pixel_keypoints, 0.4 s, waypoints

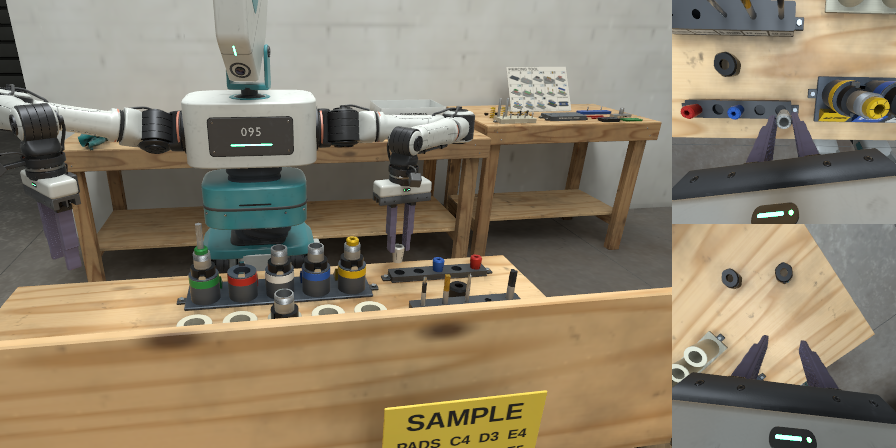R -520 63 951, -1 92 39, -76 -26 59, 58. L 153 53 1208, -1 92 39, -95 11 -29, 28. Base. Camera 611, 1 -92 -39

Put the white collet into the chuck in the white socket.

R218460500 L524407442518482447527481441 B500500500
